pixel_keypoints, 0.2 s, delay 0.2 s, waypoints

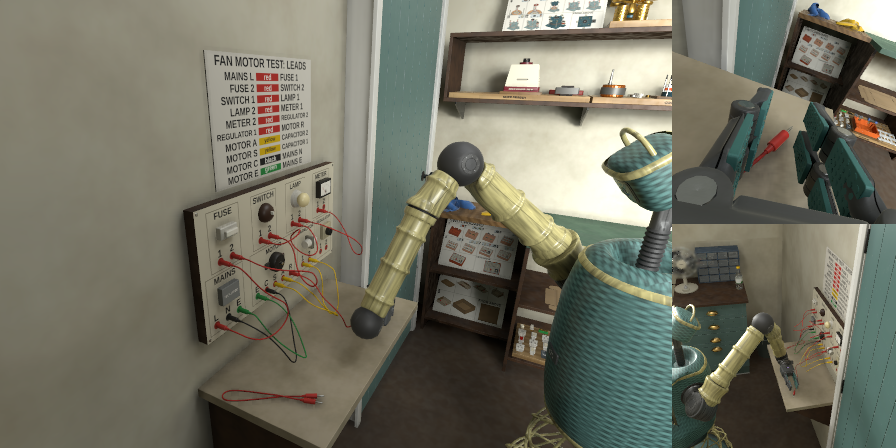R 155 253 1271, 32 -3 95, 94 14 -31, 33. Base. Camera 1500, 2 -94 -34

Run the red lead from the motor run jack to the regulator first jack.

R540633507540617506556622506 B500500500
